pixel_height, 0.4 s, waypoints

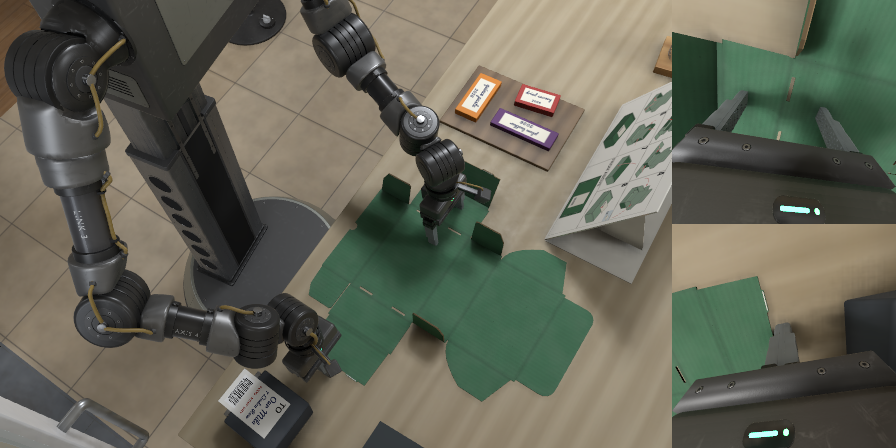R -119 1250 350, 22 96 -17, -59 0 -81, 0. L 139 1249 672, 12 99 -9, -59 0 -81, 96. Base. Camera 1265, -7 88 48, 100 8 0

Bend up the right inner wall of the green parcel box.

R328370013500500500505 L446221014500500500501 B500500500
